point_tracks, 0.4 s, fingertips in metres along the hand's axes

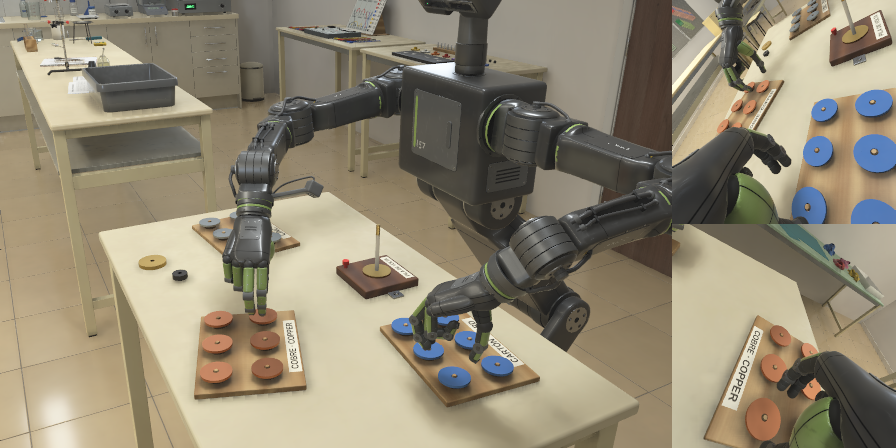R -129 126 1106, -1 93 37, -5 37 -93, 55, tips 15 12 124, 24 82 125, 6 82 125, -10 40 66, -21 39 60. L 168 178 949, -3 91 41, 87 23 -44, 55, tips 15 -12 124, 24 -82 125, 6 -82 125, -10 -40 66, -21 -39 60. Base. Camera 605, 0 -92 -39
0: (256.5, 231.6, 1.062)
1: (262.6, 286.8, 1.140)
2: (255.6, 307.6, 1.071)
3 thumb: (0.015, 0.012, 0.124)
4 index: (0.024, 0.082, 0.125)
5 middle: (0.006, 0.082, 0.125)
6 ring: (-0.010, 0.040, 0.066)
7 little: (-0.021, 0.039, 0.060)
10: (459.7, 272.8, 0.899)
11: (475.2, 353.3, 0.932)
12: (426.5, 337.3, 0.965)
13 thumb: (0.015, -0.012, 0.124)
14 index: (0.024, -0.082, 0.125)
15 middle: (0.006, -0.082, 0.125)
16 ring: (-0.010, -0.040, 0.066)
17 little: (-0.021, -0.039, 0.060)
base: (0.000, 0.000, 0.000)

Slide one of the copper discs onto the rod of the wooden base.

0: (256.5, 231.3, 1.062)
1: (262.6, 286.5, 1.141)
2: (255.6, 307.3, 1.071)
7 little: (-0.022, 0.039, 0.060)
10: (463.5, 282.4, 0.897)
11: (478.5, 363.7, 0.928)
12: (430.5, 346.2, 0.964)
15 middle: (0.006, -0.081, 0.125)
17 little: (-0.021, -0.039, 0.059)
